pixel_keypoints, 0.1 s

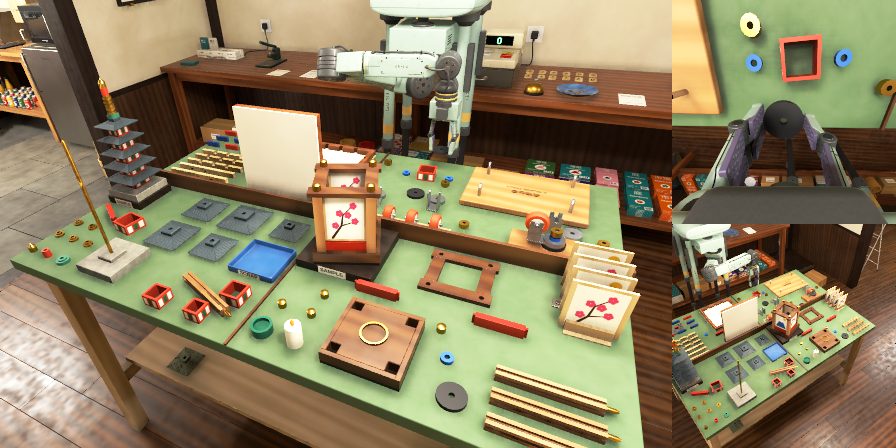R 333 -246 1338, 5 83 56, -90 -20 38, 50. Base. Camera 642, -5 -83 -56

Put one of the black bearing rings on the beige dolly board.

R614315478620374480601370478
